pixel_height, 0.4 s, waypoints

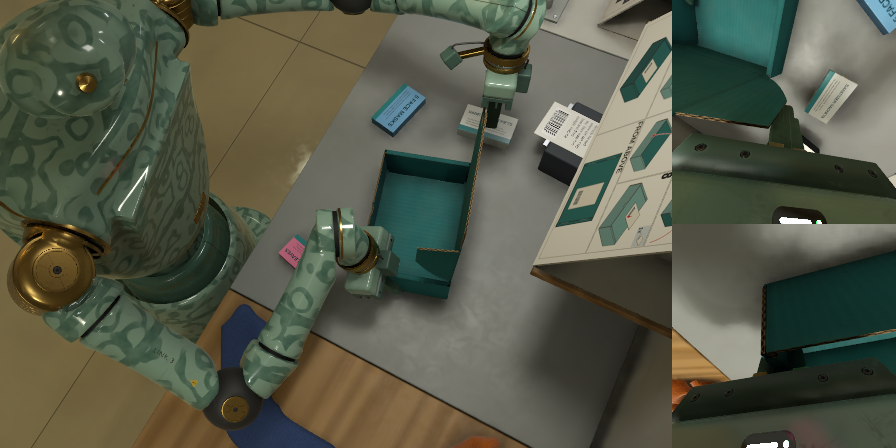R -10 1138 354, 41 91 -10, 23 1 97, 9. L 164 1019 602, -7 96 -27, 20 28 94, 0. Base. Camera 1161, -9 92 38, 100 10 0

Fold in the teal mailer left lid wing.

R394283017500500501491 L461117141501496486500 B500500500
